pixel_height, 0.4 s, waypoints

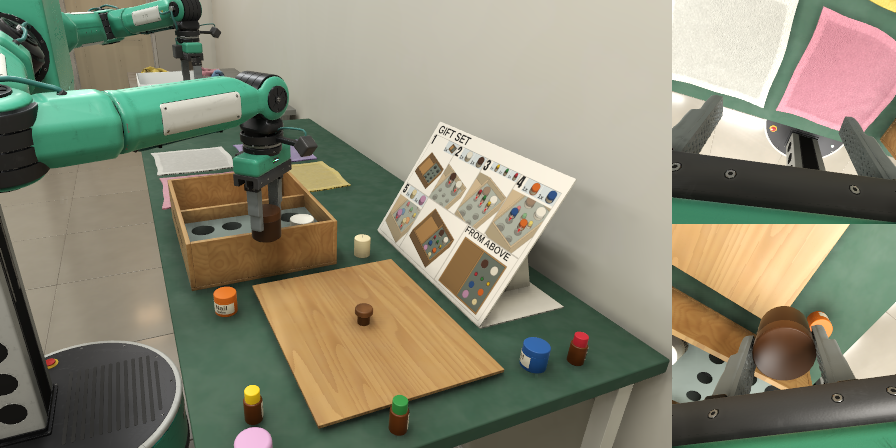R -116 361 799, 1 100 0, -40 0 -92, 51. L -427 264 1549, 0 100 0, 52 0 -85, 110. Base. Camera 544, 1 42 91, 100 -1 0

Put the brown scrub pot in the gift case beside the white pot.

R281183183501500500490 L192083280500500500500
